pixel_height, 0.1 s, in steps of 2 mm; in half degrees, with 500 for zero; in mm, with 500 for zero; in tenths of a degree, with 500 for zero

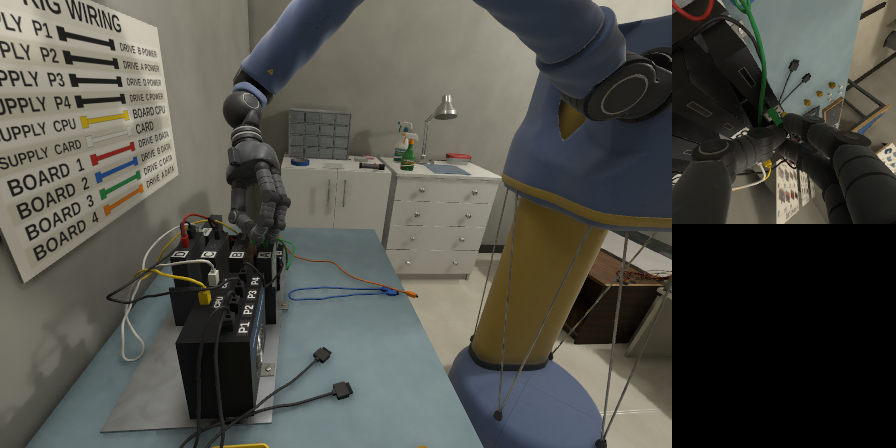R -116 239 480, 27 70 -66, 81 -54 -23, 0, tips 0 -10 176, 15 7 178, -15 4 177. Base. Camera 1231, 3 41 91, 100 -7 0

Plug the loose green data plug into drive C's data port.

R261231496500500500500t500509496i500492497m500495498 B500500500
